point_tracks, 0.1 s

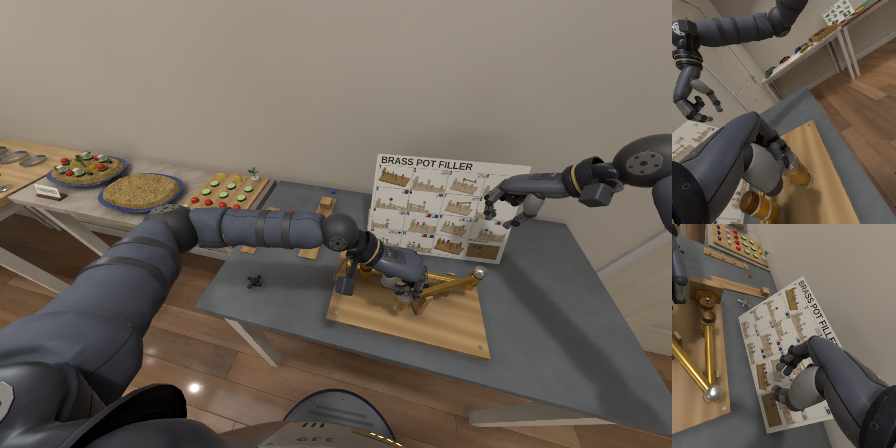R 375 -12 512, 0 68 73, -59 -59 55, 22, tips 15 29 124, 23 66 126, 7 65 125, -10 40 66, -22 39 60. L 162 156 489, 32 74 59, -93 13 34, 0, tips 21 -44 80, 16 -57 127, 6 -44 74, -10 -40 66, -22 -39 60. Base. Camera 610, 0 -68 -74
0: (533.4, 173.5, 0.423)
1: (508.5, 223.1, 0.500)
2: (490.3, 212.4, 0.523)
3: (0.015, 0.029, 0.124)
4: (0.023, 0.066, 0.126)
5: (0.007, 0.065, 0.125)
6: (-0.010, 0.040, 0.066)
7: (-0.022, 0.039, 0.060)
10: (401.7, 258.9, 0.417)
11: (404.6, 294.6, 0.492)
12: (414.2, 294.3, 0.485)
13: (0.021, -0.044, 0.080)
14: (0.016, -0.057, 0.127)
15: (0.006, -0.044, 0.074)
16: (-0.010, -0.040, 0.066)
17: (-0.022, -0.039, 0.060)
base: (0.000, 0.000, 0.000)

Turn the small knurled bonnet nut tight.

0: (533.8, 173.6, 0.423)
1: (508.8, 223.3, 0.500)
2: (490.6, 212.6, 0.523)
3: (0.015, 0.028, 0.124)
5: (0.007, 0.066, 0.125)
10: (394.3, 266.1, 0.408)
11: (398.1, 301.4, 0.483)
12: (407.8, 301.3, 0.476)
14: (0.017, -0.050, 0.126)
16: (-0.010, -0.041, 0.066)
